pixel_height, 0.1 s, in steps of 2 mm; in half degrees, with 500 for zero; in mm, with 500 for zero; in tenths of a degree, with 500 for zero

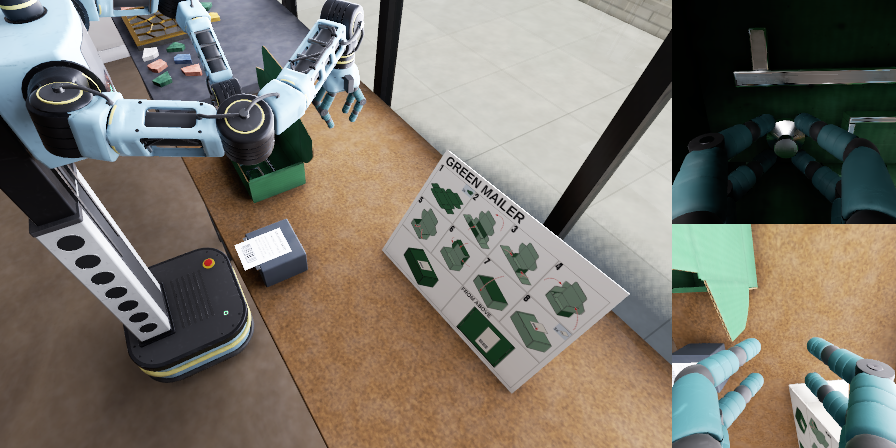R 2 591 783, -3 100 -1, 90 4 44, 40, tips 18 -28 131, 19 28 131, -19 28 131, -19 -28 131. L -283 830 898, 0 100 0, 48 0 -88, 15, tips 20 16 130, 19 -15 130, -19 -15 130, -19 15 130. Base. Camera 1629, 0 79 61, 100 1 0

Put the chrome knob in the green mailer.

R337114519500500500501t500500500i500500500m500501500r500500500 L243157399500500500522t499511501i500489501m500491501r500511501 B500500500
